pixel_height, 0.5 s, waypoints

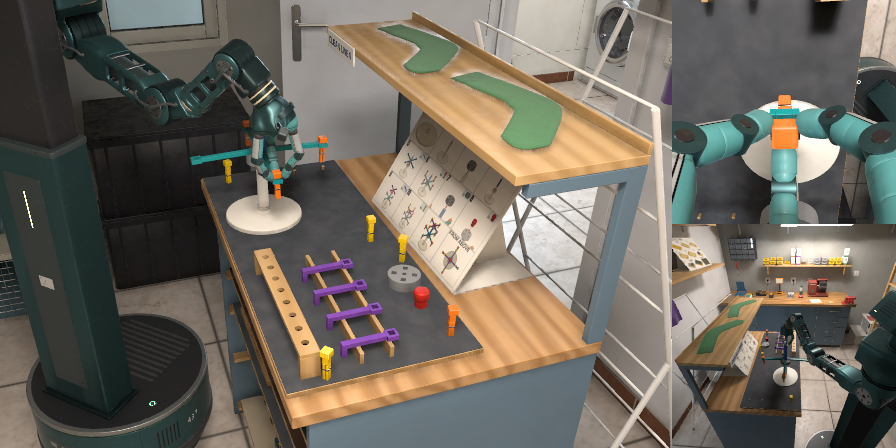R -120 634 1297, 2 100 1, -97 2 23, 18, tips 0 -17 152, 16 9 152, -14 8 152. Base. Camera 834, 0 51 86, 100 -1 0

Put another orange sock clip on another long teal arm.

R275170200500500500510t500495500i504502500m494503501 B500500500
